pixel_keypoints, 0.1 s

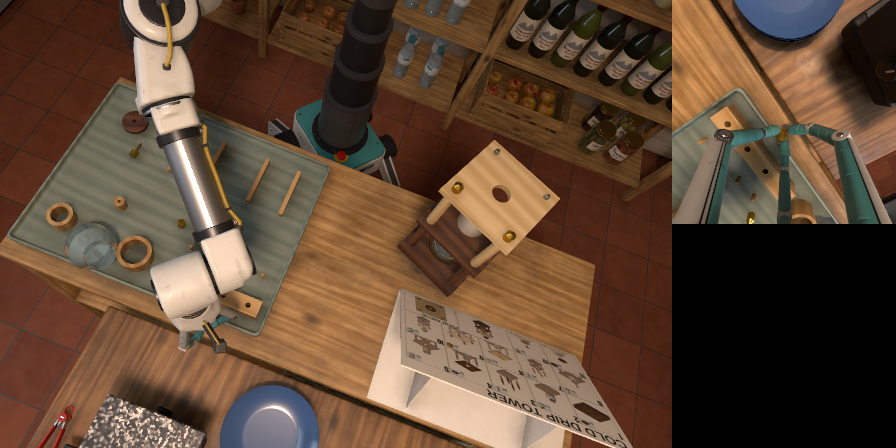R -257 198 950, -15 39 91, -98 6 -18, 15, tips 0 -13 200, 12 7 199, -13 8 201. Base. Camera 1037, 15 -38 -91

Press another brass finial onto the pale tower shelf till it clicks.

R358622452371643457360644459t500509497i500500500m509488495
